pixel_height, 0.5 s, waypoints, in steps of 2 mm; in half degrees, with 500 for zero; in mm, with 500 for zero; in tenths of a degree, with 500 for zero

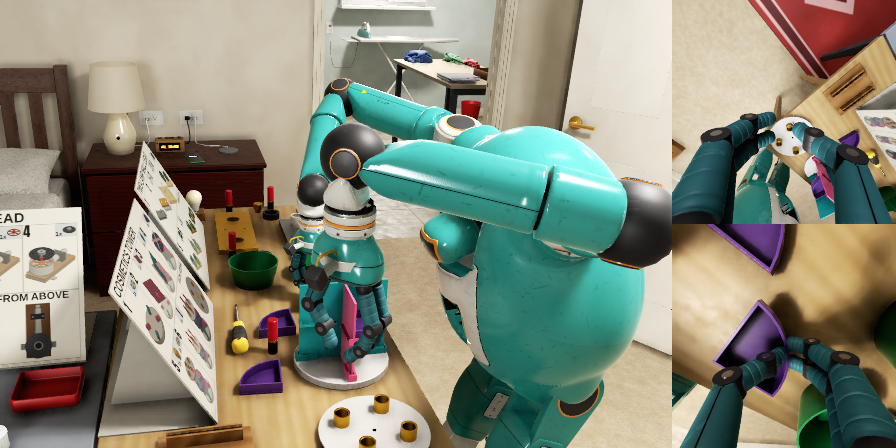R -37 684 1331, -2 100 0, -79 -1 61, 0, tips 0 -4 143, 12 9 145, -12 9 146. L 23 423 681, -1 100 1, -85 -1 53, 18, tips 0 18 146, 12 -17 146, -12 -17 146. Base. Camera 1524, 1 37 93, 100 -3 0

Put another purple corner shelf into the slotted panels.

R312238482500508498500t500521486i500482491m500480490 L342341550500500500501t500501499i500500500m500500500
